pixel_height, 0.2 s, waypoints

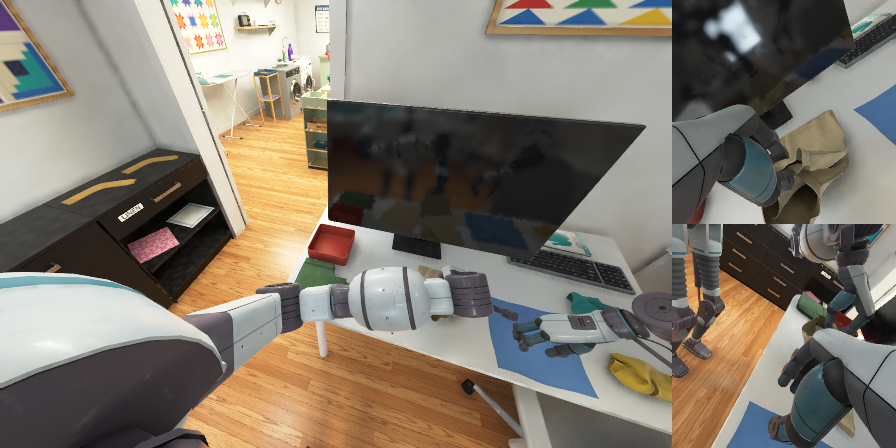R 549 661 218, 0 100 0, -94 0 33, 43, tips 21 26 153, 30 90 155, 6 90 154. L 343 648 363, 2 100 5, -33 5 -94, 0, tips 24 -53 151, 30 -73 155, 6 -70 153. Base. Head 25 43. Camera 1080, 0 68 73, 100 0 0

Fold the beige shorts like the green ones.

R537347419500500500499t500500500i500500500m500500500 L446286458t502475488i499522491m501508496 B500500500
